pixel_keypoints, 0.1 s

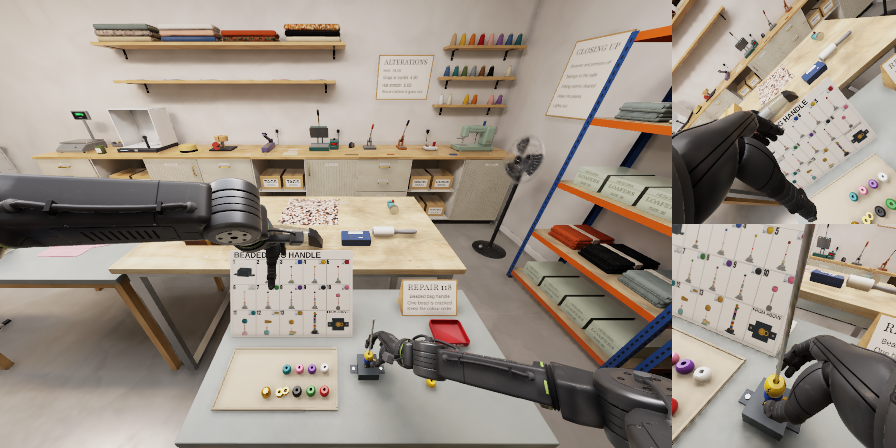R 102 377 647, -50 76 42, -4 -50 86, 38, tips 12 14 104, 20 64 105, 5 65 105, -8 34 55, -18 33 50. L -122 88 464, 0 86 51, 2 51 -86, 81, tips 13 10 103, 18 -89 104, 3 -90 105, -11 -90 102, -24 -88 86. Base. Camera 735, 0 -86 -51

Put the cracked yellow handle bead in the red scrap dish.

R558659500535708501531678500t500500500i500500500m500501500r500500500l500500500 L432486498435588498445540498 B500500500
